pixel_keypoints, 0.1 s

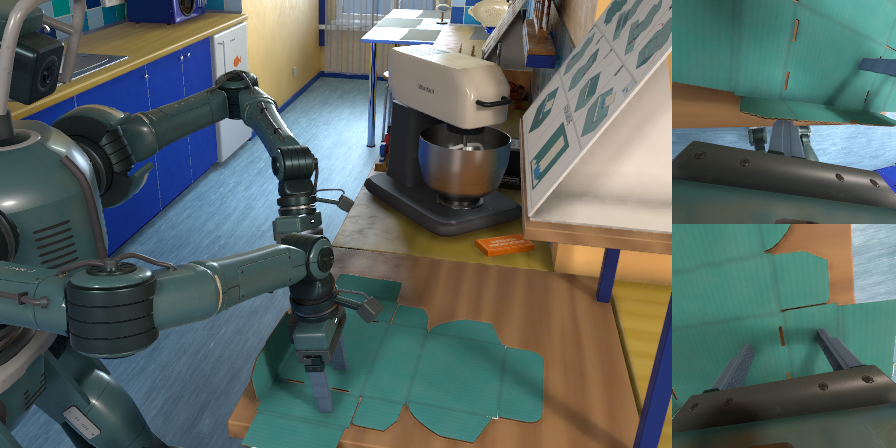R -5 233 1013, 17 91 38, -21 42 -88, 89. L -54 102 1207, 9 99 9, -31 11 -94, 0. Base. Camera 658, 1 -91 -42

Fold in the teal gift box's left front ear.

R481650506502719508486790505 L468487524473587528477584527 B500500500
